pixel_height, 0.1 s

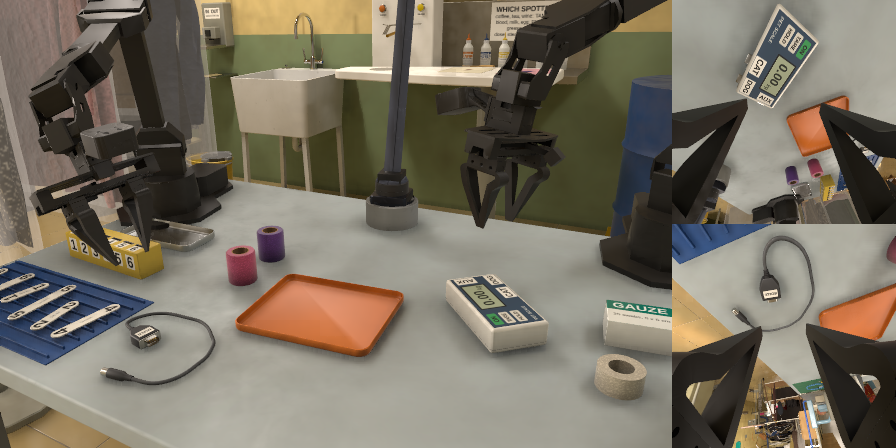R -267 276 652, 36 91 -22, 68 -10 73, 40. L 188 247 661, -19 98 -2, -72 -15 -68, 66. Camera 397, -1 36 93, 100 3 0

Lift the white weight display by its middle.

R114263103491493501500 L497224136494526503500
